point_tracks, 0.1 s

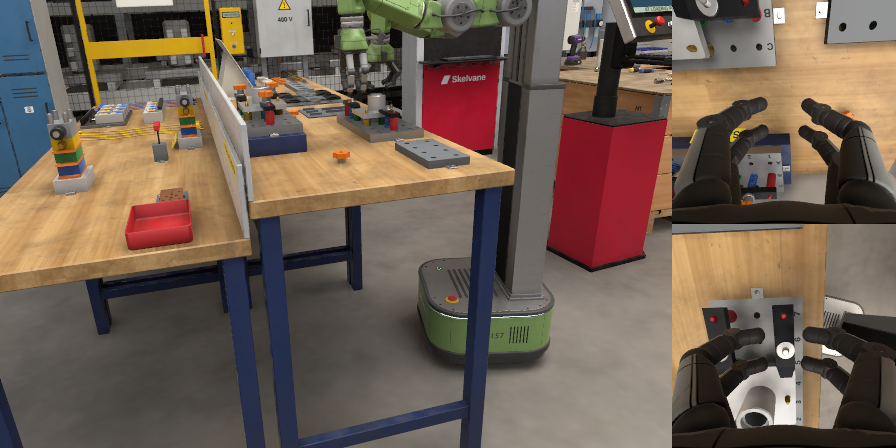R 142 -463 1779, -1 83 56, 97 -14 22, 37, tips 19 -26 131, 18 26 131, -18 26 131, -18 -26 131. L 50 -376 1435, 5 93 37, 20 35 -91, 37, tips 18 27 147, 18 -27 147, -18 -27 147, -18 26 147. Base. Camera 1225, -4 -93 -37
0: (378.7, 50.7, 1.711)
1: (368.9, 87.2, 1.773)
2: (384.7, 85.8, 1.785)
3: (0.019, -0.026, 0.131)
4: (0.018, 0.026, 0.131)
5: (-0.018, 0.026, 0.131)
6: (-0.018, -0.026, 0.131)
10: (351.6, 39.1, 1.390)
11: (355.6, 86.7, 1.409)
12: (350.7, 84.3, 1.461)
13: (0.018, 0.027, 0.147)
14: (0.018, -0.027, 0.147)
15: (-0.018, -0.027, 0.147)
16: (-0.018, 0.026, 0.147)
base: (0.000, 0.000, 0.000)

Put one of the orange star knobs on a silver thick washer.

0: (372.5, 41.3, 1.725)
1: (363.1, 77.6, 1.789)
2: (379.5, 76.9, 1.795)
4: (0.018, 0.027, 0.131)
5: (-0.018, 0.027, 0.131)
10: (349.3, 47.9, 1.367)
11: (356.2, 95.9, 1.387)
12: (345.6, 93.7, 1.435)
13: (0.018, 0.026, 0.147)
15: (-0.018, -0.026, 0.147)
